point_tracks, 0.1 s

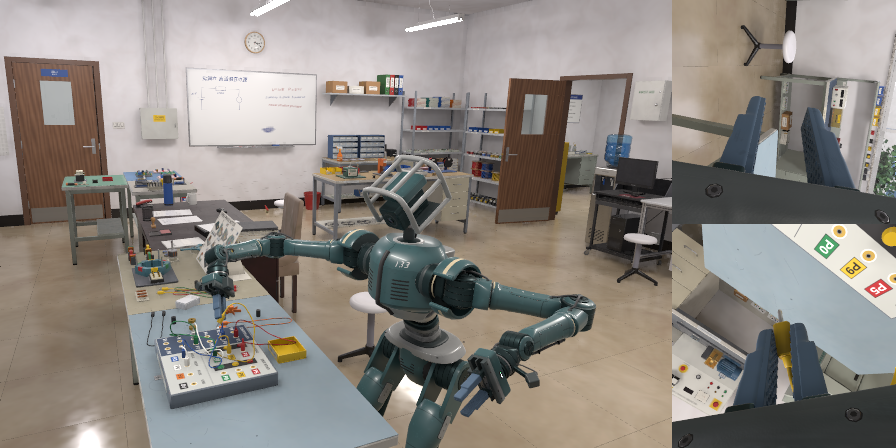R -351 278 1520, 17 84 -51, 39 42 82, 12. L 273 382 1067, -72 47 -51, -41 -88 -24, 30. Base. Camera 846, 2 -97 -23
0: (217.2, 279.2, 1.581)
1: (216.2, 313.2, 1.507)
2: (222.3, 316.1, 1.533)
10: (494.4, 367.7, 1.129)
11: (459.0, 393.1, 1.061)
12: (467.1, 411.7, 1.073)
base: (0.000, 0.000, 0.000)

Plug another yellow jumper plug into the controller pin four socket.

0: (214.7, 276.6, 1.621)
1: (213.7, 310.7, 1.552)
2: (218.6, 312.0, 1.567)
